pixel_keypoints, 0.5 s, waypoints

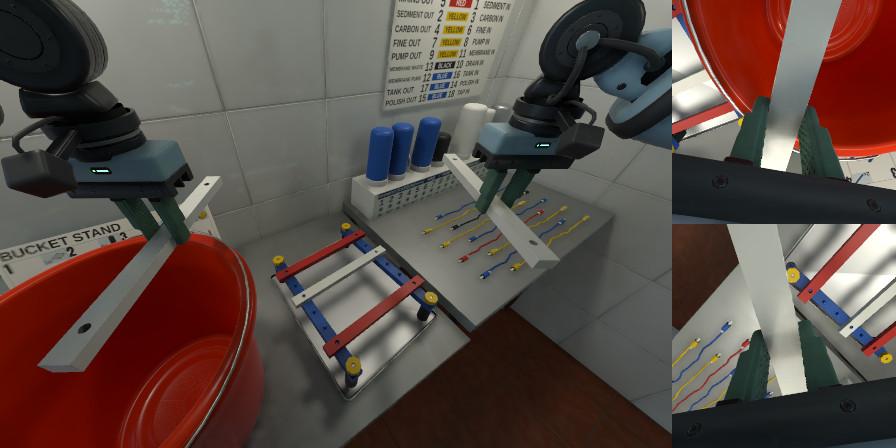R 260 -33 369, 0 76 64, -100 0 0, 25. L -231 14 307, 0 77 64, -100 1 -1, 25. Base. Head 0 40. Camera 614, 0 -77 -64

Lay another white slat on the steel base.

R696356500666469499645468499 L275384502317513502345512501 B504491495
